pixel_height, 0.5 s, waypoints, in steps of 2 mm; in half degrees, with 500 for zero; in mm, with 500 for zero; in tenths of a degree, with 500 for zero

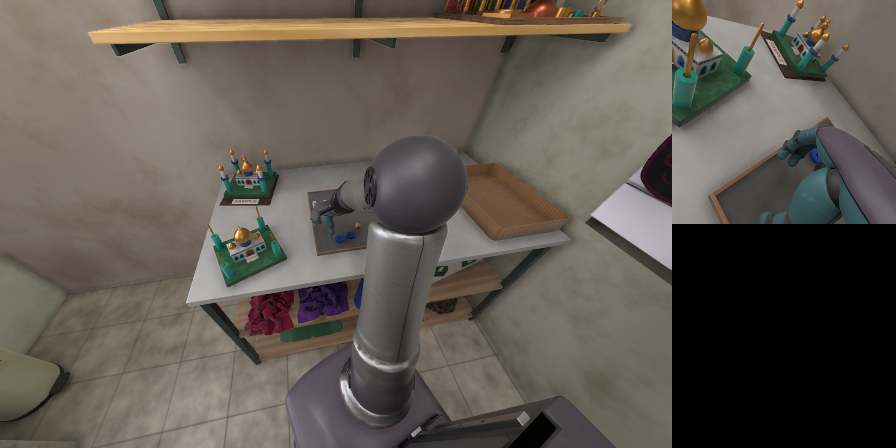R -41 564 544, 0 100 0, -63 0 78, 61, tips 15 9 124, 24 85 125, 6 85 125, -10 40 66, -21 39 59. Base. Camera 1466, 0 71 71, 100 0 0

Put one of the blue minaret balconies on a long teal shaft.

R339233433500497500499t500500500i500501500m500500500r500500500l499500500 B500500500
